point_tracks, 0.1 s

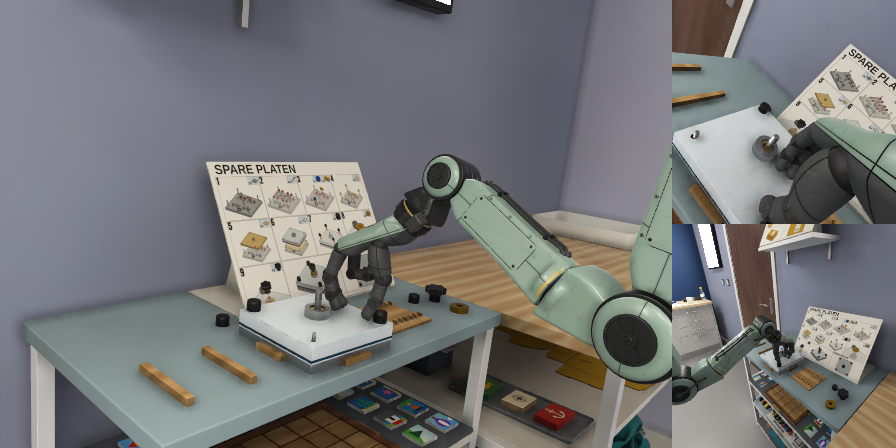R 32 133 958, -13 97 20, -87 -21 46, 38, tips 28 29 149, 30 86 150, 8 86 150, -13 48 79. Base. Camera 377, 9 -98 -19
0: (363.8, 233.4, 0.934)
1: (369.5, 307.4, 0.945)
2: (339.0, 298.0, 0.971)
3: (0.028, 0.029, 0.149)
4: (0.030, 0.086, 0.150)
5: (0.008, 0.086, 0.150)
6: (-0.013, 0.048, 0.079)
base: (0.000, 0.000, 0.000)

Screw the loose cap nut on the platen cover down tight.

0: (371.0, 232.9, 0.946)
1: (376.0, 305.8, 0.958)
2: (346.9, 296.9, 0.983)
3: (0.018, 0.031, 0.148)
5: (0.008, 0.085, 0.150)
